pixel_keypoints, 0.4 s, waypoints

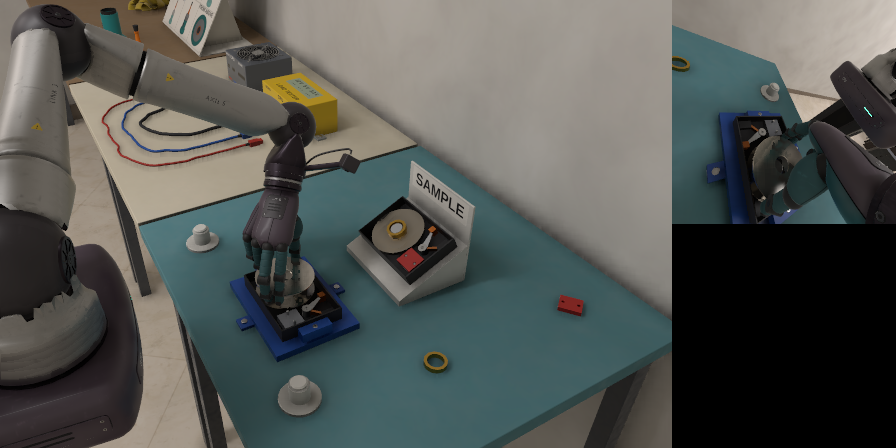R -82 83 955, 1 84 55, -26 53 -81, 91, tips 15 -7 124, 24 99 125, 6 99 125, -10 40 65, -22 39 58. Base. Camera 668, -1 -82 -58

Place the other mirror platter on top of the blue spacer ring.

R444494510459558507436617513t500504501i500498501m500499500r500500499l501500499 B499500500
